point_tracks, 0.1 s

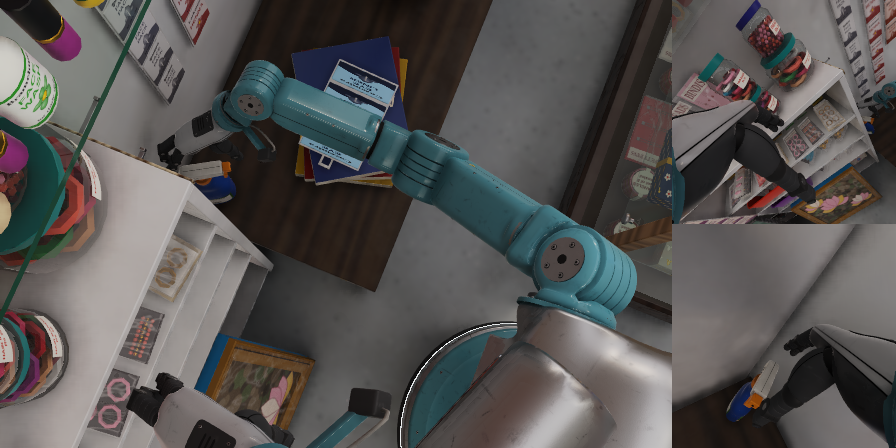R -226 -110 1289, -5 31 95, -99 13 -10, 96, tips 15 -12 123, 21 105 124, 4 106 125. L -100 165 657, 0 13 99, 92 38 -5, 96, tips 15 12 123, 21 -106 124, 4 -106 125. Camera 1525, 0 -13 -99
0: (194.2, 128.7, 1.175)
1: (236.8, 154.9, 1.294)
2: (168.9, 163.3, 1.283)
3: (0.015, -0.012, 0.123)
4: (0.021, 0.105, 0.124)
5: (0.004, 0.106, 0.125)
10: (195.8, 431.9, 0.538)
11: (281.7, 438.3, 0.654)
12: (159.9, 386.6, 0.659)
13: (0.015, 0.012, 0.123)
14: (0.021, -0.106, 0.124)
15: (0.004, -0.106, 0.125)

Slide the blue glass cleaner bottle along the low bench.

0: (195.8, 133.7, 1.194)
1: (237.8, 159.0, 1.314)
2: (170.9, 167.4, 1.302)
3: (0.015, -0.011, 0.124)
4: (0.021, 0.106, 0.124)
10: (195.9, 431.7, 0.538)
11: (281.7, 438.2, 0.654)
12: (159.9, 386.5, 0.659)
